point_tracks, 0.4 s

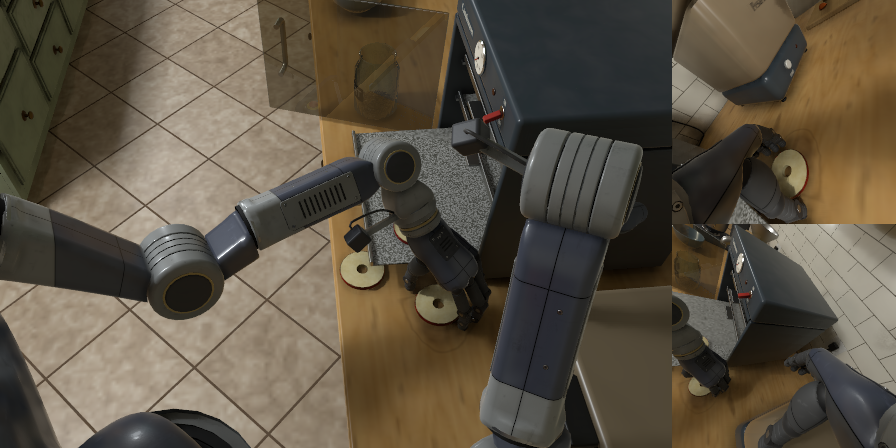R 233 25 651, 1 62 78, 65 -60 47, 96, tips 15 -12 123, 21 106 124, 4 106 125, -13 107 122, -28 104 102. L 151 116 921, 2 63 78, -76 -49 42, 83, tips 15 3 124, 21 -96 125, 4 -96 125, -12 -96 122, -28 -96 107. Camera 807, -1 -62 -78
0: (593.2, 167.5, 0.557)
1: (529.1, 282.4, 0.624)
2: (582.3, 214.3, 0.679)
3: (0.015, -0.012, 0.123)
4: (0.021, 0.106, 0.124)
5: (0.004, 0.106, 0.125)
6: (-0.013, 0.107, 0.122)
7: (-0.028, 0.104, 0.102)
10: (446.2, 253.1, 0.828)
11: (408.6, 282.5, 0.943)
12: (466.4, 320.5, 0.899)
13: (0.015, 0.003, 0.124)
14: (0.021, -0.096, 0.125)
15: (0.004, -0.096, 0.125)
16: (-0.012, -0.096, 0.122)
17: (-0.028, -0.096, 0.107)

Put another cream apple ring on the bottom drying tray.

0: (593.1, 167.6, 0.557)
1: (529.1, 282.5, 0.624)
2: (582.4, 214.4, 0.678)
10: (445.7, 253.9, 0.829)
11: (415.0, 287.6, 0.939)
12: (458.5, 316.2, 0.906)
13: (0.015, -0.010, 0.124)
14: (0.021, -0.083, 0.125)
15: (0.004, -0.084, 0.125)
16: (-0.012, -0.084, 0.122)
17: (-0.028, -0.085, 0.110)
